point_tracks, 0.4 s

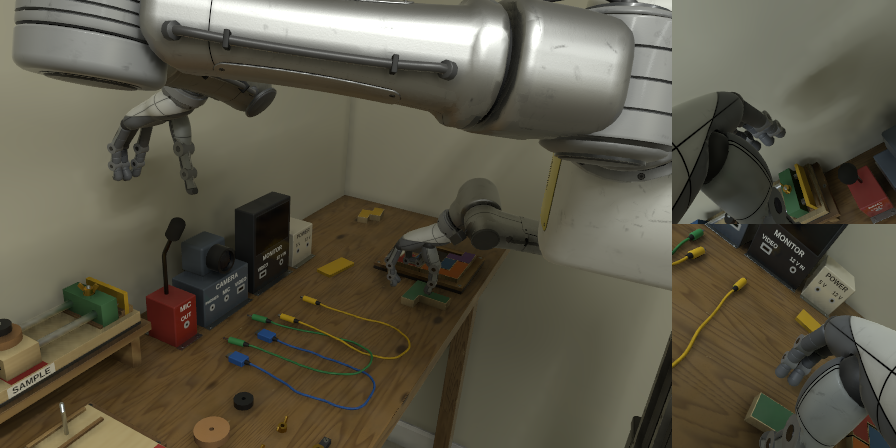R 159 125 1185, -6 92 39, -86 -25 45, 56, tips 13 15 134, 25 87 136, 7 87 135, -11 44 71. L -267 -72 864, -6 92 39, 91 21 -37, 104, tips 9 10 133, 25 -112 135, 6 -113 135, -11 -113 131. Base. Camera 621, 6 -92 -40
0: (417.0, 230.5, 1.138)
1: (427.1, 287.9, 1.168)
2: (394.1, 277.2, 1.203)
3: (0.013, 0.015, 0.134)
4: (0.025, 0.087, 0.136)
5: (0.007, 0.087, 0.135)
6: (-0.011, 0.044, 0.071)
10: (156.1, 97.7, 0.817)
11: (194.1, 183.9, 0.841)
12: (130.2, 169.0, 0.886)
13: (0.009, 0.010, 0.133)
14: (0.025, -0.112, 0.135)
15: (0.006, -0.113, 0.135)
16: (-0.011, -0.113, 0.131)
base: (0.000, 0.000, 0.000)

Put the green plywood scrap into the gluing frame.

0: (416.8, 236.3, 1.143)
1: (425.1, 292.7, 1.175)
2: (395.6, 283.0, 1.206)
3: (0.014, 0.019, 0.134)
4: (0.025, 0.082, 0.136)
5: (0.007, 0.083, 0.135)
6: (-0.011, 0.043, 0.071)
10: (156.2, 97.7, 0.817)
11: (194.2, 183.9, 0.842)
12: (130.2, 168.9, 0.887)
